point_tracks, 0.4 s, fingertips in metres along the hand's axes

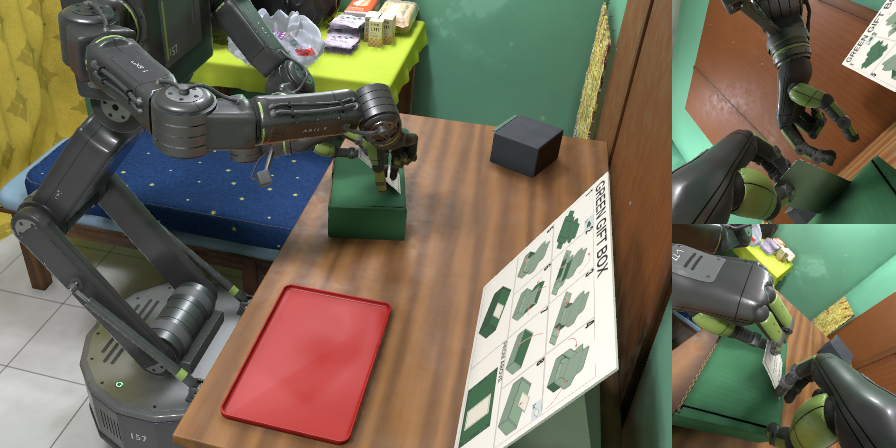R 90 -82 1337, 6 81 58, 31 -57 76, 30, tips 15 24 124, 24 69 125, 6 70 126, -10 40 66, -22 39 60. L 50 -138 1390, 82 33 47, -57 59 58, 0, tips 15 -43 123, 23 -56 124, 6 -54 124, -10 -43 56, -22 -42 51. Base. Camera 1615, 2 -82 -57
0: (383.0, 119.3, 1.267)
1: (380.9, 185.2, 1.318)
2: (387.9, 170.9, 1.356)
3 thumb: (0.015, 0.024, 0.124)
4 index: (0.024, 0.069, 0.125)
5 middle: (0.006, 0.070, 0.126)
6 ring: (-0.010, 0.040, 0.066)
7 little: (-0.022, 0.039, 0.060)
10: (308.9, 125.5, 1.334)
11: (358.4, 153.7, 1.396)
12: (364.6, 146.9, 1.384)
13 thumb: (0.015, -0.043, 0.123)
14 index: (0.023, -0.056, 0.124)
15 middle: (0.006, -0.054, 0.124)
16 ring: (-0.010, -0.043, 0.056)
17 little: (-0.022, -0.042, 0.051)
base: (0.000, 0.000, 0.000)

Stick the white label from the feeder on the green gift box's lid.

0: (393.2, 114.3, 1.335)
1: (387.7, 177.6, 1.382)
2: (391.2, 164.8, 1.423)
6 ring: (-0.010, 0.041, 0.066)
7 little: (-0.021, 0.039, 0.060)
10: (302.8, 132.5, 1.343)
11: (350.1, 162.3, 1.408)
12: (356.7, 155.9, 1.397)
13 thumb: (0.015, -0.048, 0.121)
14 index: (0.023, -0.053, 0.123)
15 middle: (0.006, -0.050, 0.122)
16 ring: (-0.010, -0.043, 0.055)
17 little: (-0.021, -0.041, 0.051)
